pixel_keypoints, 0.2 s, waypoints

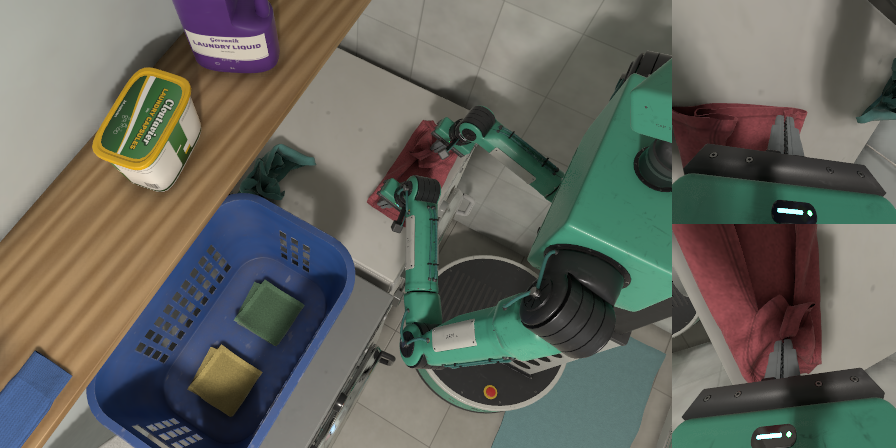R 292 -223 1550, -32 15 93, -80 -58 -18, 2. L 133 -59 1498, -38 10 92, -78 -58 -25, 2. Base. Camera 1403, -2 -36 -93

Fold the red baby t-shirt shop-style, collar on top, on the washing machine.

R622367499602389500595380499 L568459498542463498551473499 B500500500
